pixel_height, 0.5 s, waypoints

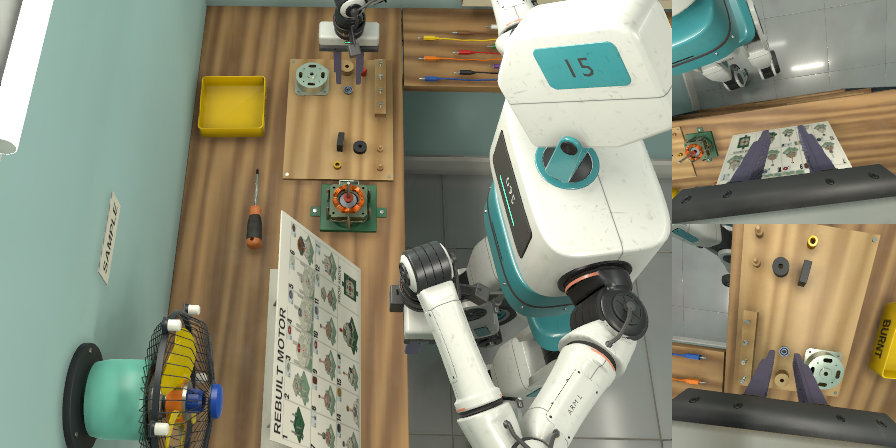R 22 1524 1180, 0 100 0, -100 0 3, 33. L 121 1295 473, 0 100 0, -2 0 -100, 51. Base. Camera 1578, 0 89 46, 100 1 0

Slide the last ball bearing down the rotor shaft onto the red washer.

R347087013500500500500 L411330283 B500500500
